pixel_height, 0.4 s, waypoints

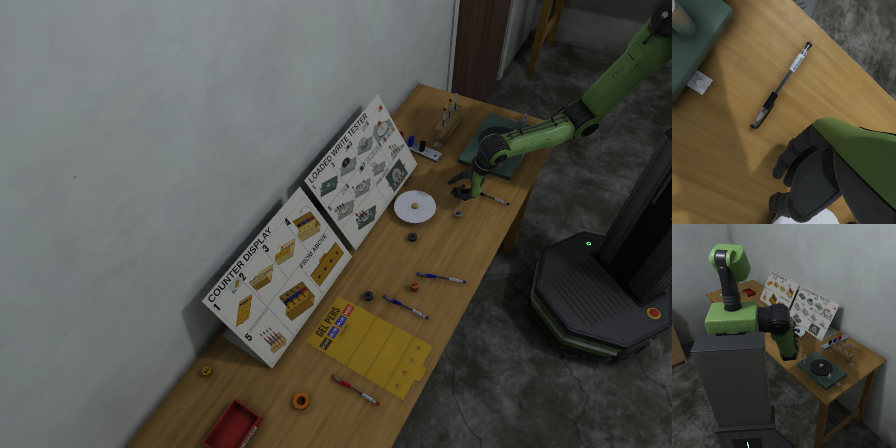R 244 1231 1031, -74 57 37, 39 80 -45, 16, tips 15 31 125, 24 62 125, 6 62 125, -10 40 66. Base. Camera 1294, -9 80 59, 99 11 0

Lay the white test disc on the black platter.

R447197050516448496501t500500500i500500500m500500500r500500500 B500500500
